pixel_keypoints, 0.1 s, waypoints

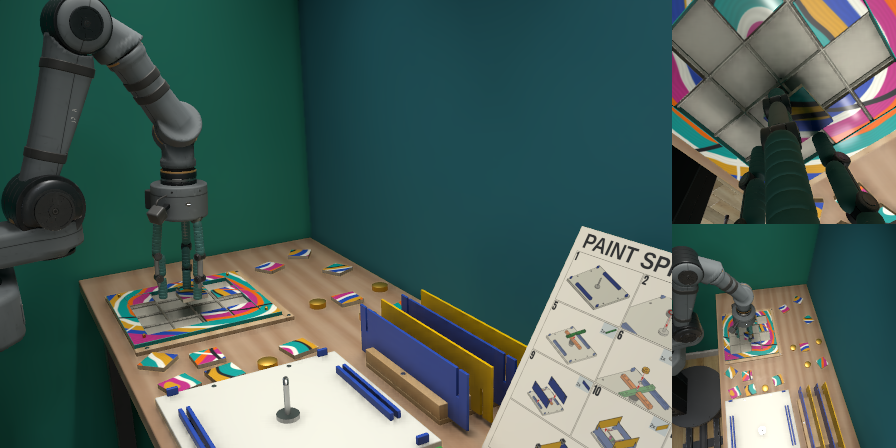R -284 119 1343, -2 97 23, 87 -10 48, 57. Base. Camera 522, -5 -96 -27

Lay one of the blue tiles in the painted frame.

R336507497318606496355598496 B500500500
